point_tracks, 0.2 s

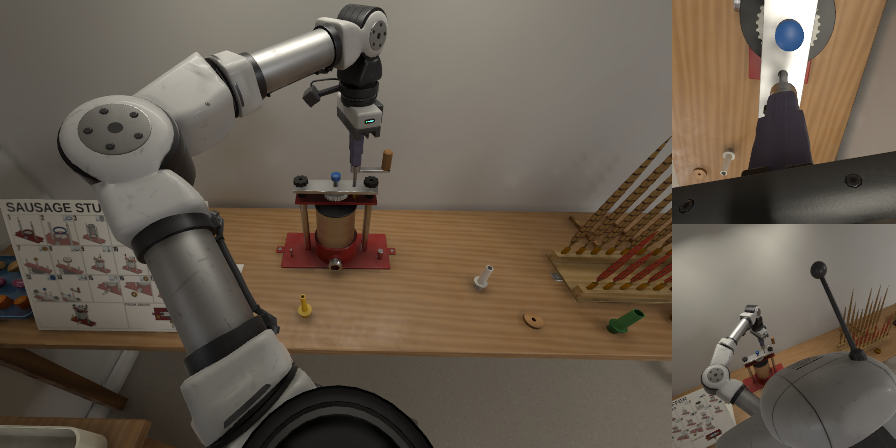R 41 -138 580, 1 71 71, -31 -67 67, 0. Base. Camera 615, 0 -71 -70
0: (357.2, 100.0, 0.495)
1: (356.3, 160.4, 0.573)
2: (352.9, 155.6, 0.587)
base: (0.000, 0.000, 0.000)

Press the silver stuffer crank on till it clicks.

0: (356.7, 98.2, 0.493)
1: (356.3, 159.2, 0.571)
2: (352.9, 154.3, 0.585)
